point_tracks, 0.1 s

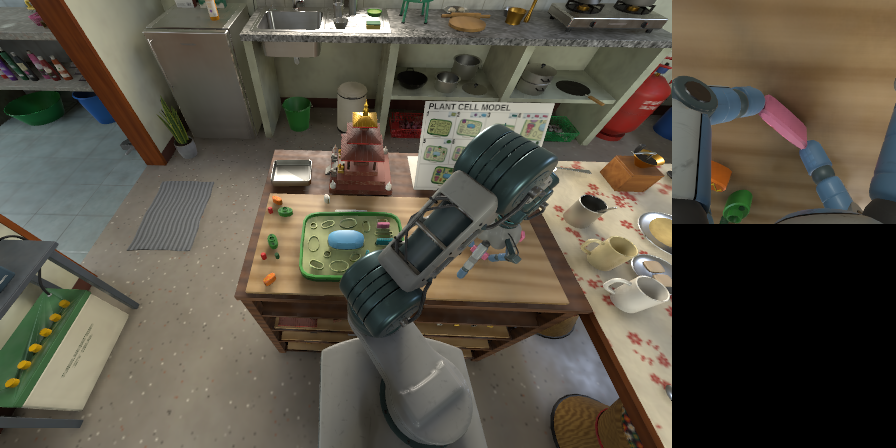R 437 77 816, 7 55 83, -69 -57 44, 48, tips 0 -34 157, 116 0 145, 0 33 157, -118 0 144. Base. Camera 742, 0 -60 -80
0: (498.1, 227.1, 0.716)
1: (491.7, 255.8, 0.801)
2: (470.5, 241.8, 0.831)
3: (0.000, -0.034, 0.157)
4: (0.116, 0.000, 0.145)
5: (0.000, 0.033, 0.157)
6: (-0.118, 0.000, 0.144)
base: (0.000, 0.000, 0.000)

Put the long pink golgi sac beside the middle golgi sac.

0: (500.6, 222.5, 0.700)
1: (491.3, 250.8, 0.788)
2: (474.5, 239.5, 0.812)
3: (0.000, -0.031, 0.157)
4: (0.112, 0.000, 0.148)
5: (0.000, 0.029, 0.156)
6: (-0.116, 0.000, 0.145)
